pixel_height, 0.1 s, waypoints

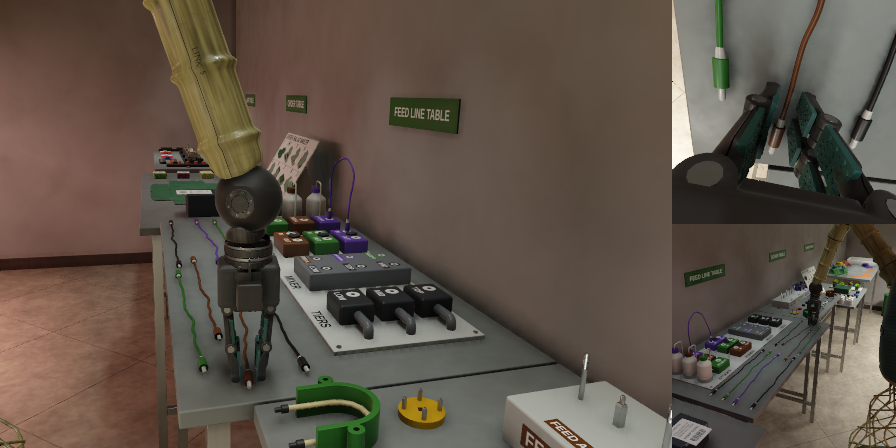R -108 359 707, 0 100 1, 98 0 19, 20. Camera 378, 1 22 98, 100 -4 0

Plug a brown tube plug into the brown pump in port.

R247363015500499500490
